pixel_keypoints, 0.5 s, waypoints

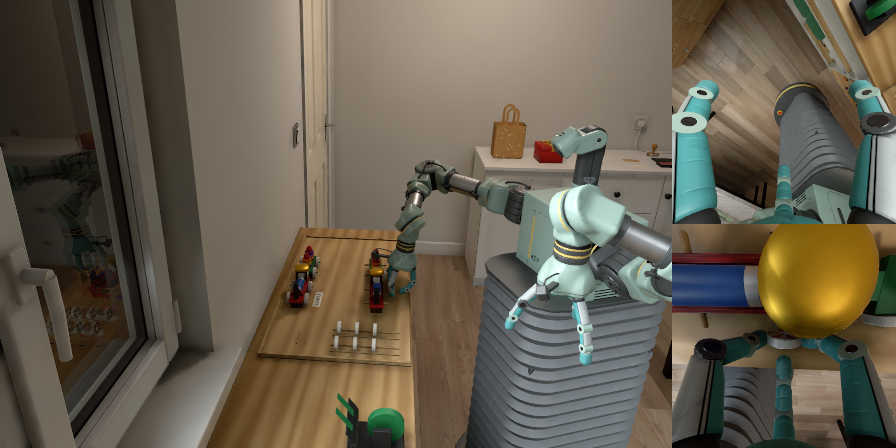R 198 216 1764, -14 91 39, 54 -26 80, 31, tips 0 -27 146, 22 15 146, -14 8 143. L 407 196 989, 0 92 39, -96 -11 27, 142, tips 0 82 147, 71 -41 147, -71 -41 147. Base. Camera 1697, 0 -92 -39

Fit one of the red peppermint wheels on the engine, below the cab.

R566549499556600502561593496t500505499i498493499m496502502 L729571500 B500500500
